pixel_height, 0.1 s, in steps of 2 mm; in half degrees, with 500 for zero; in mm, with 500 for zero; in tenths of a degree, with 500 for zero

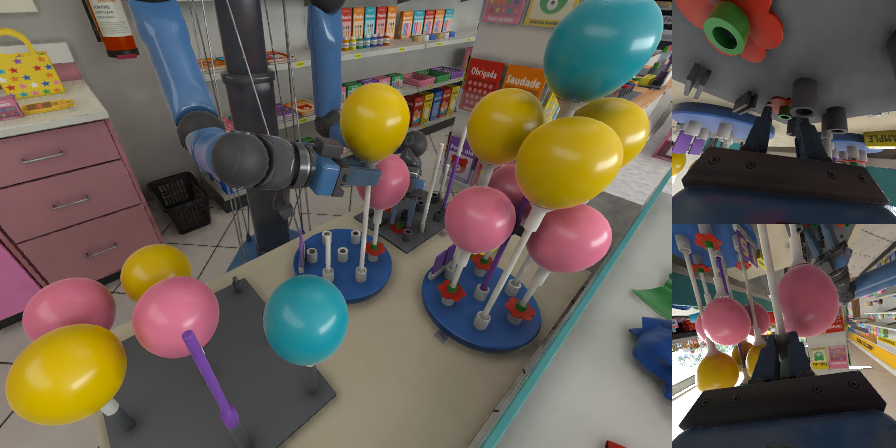R 60 259 475, 84 33 44, -47 0 88, 17. L 189 522 680, -16 76 -62, 97 0 -25, 34. Base. Camera 1314, 1 62 79, 100 -1 0

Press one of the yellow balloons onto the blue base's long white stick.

R367177523500500500483 L400221396 B500500500
